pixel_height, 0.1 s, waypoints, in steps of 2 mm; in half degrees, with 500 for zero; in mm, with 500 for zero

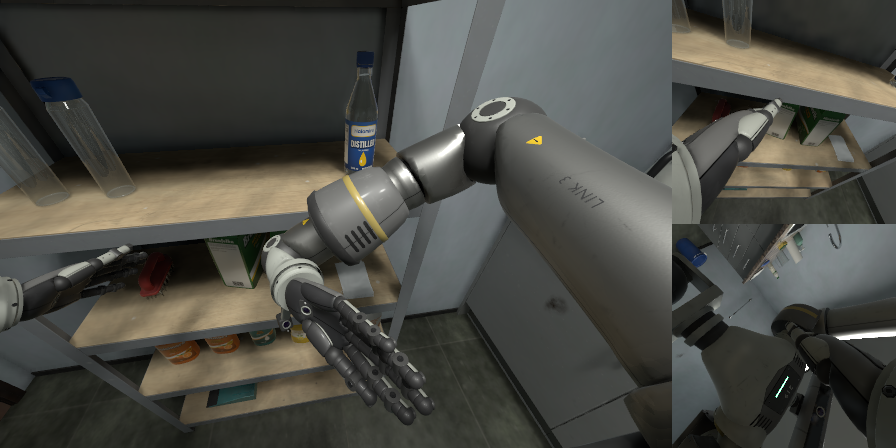R -27 223 62, -27 -24 -93, 96 -13 -25, 24, tips 46 87 63, 22 118 85, 4 129 85, -15 122 82, -33 102 73. L -298 308 227, 78 60 19, 38 -21 -90, 24, tips 47 -87 63, 22 -118 85, 3 -129 85, -15 -122 82, -33 -101 74. Camera 1414, 0 62 78, 100 0 0

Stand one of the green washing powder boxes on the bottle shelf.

R295381586476508478501t500500500i500503496m500500500r500499500l500502498 L157296536507491495501t500500500i500497496m500500500r500500500l501499498
